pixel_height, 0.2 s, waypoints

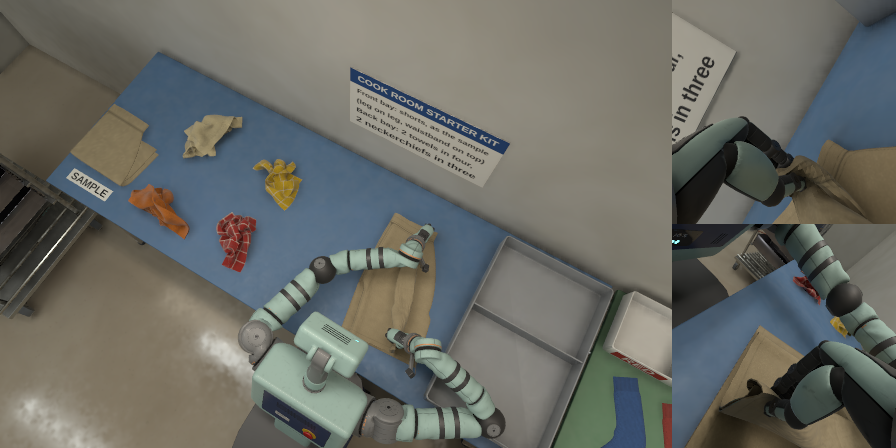R 150 1616 183, 1 100 0, -77 1 63, 0, tips 11 25 104, 17 37 104, 3 39 105. L 278 1649 566, 3 93 37, -62 31 -72, 0, tips 14 -24 104, 18 -37 104, 4 -34 103. Base. Camera 1707, -2 94 34, 100 2 0

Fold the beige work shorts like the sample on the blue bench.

R394342072500502500499t506536482i497479487m502488492 L424233050504499502500t504465483i496520487m501508494 B500500500
